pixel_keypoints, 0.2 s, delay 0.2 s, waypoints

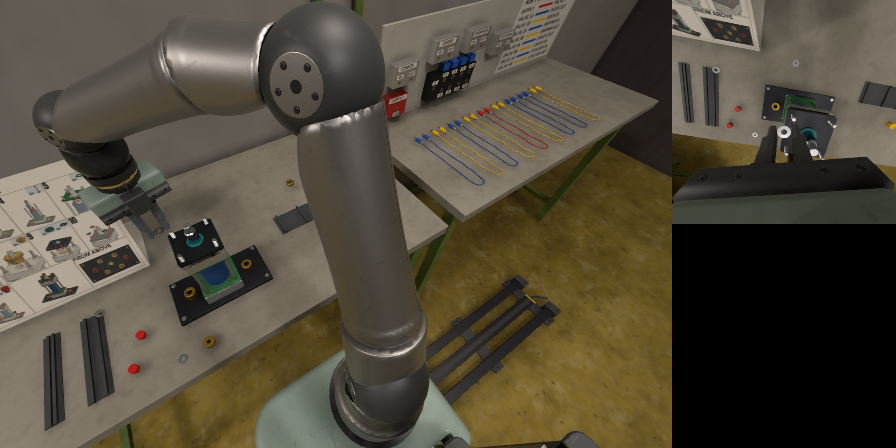R -343 6 558, 0 63 78, 67 -58 47, 19. Base. Camera 678, 0 -63 -78

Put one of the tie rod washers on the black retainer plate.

R297434549322507544338494538 B500499500
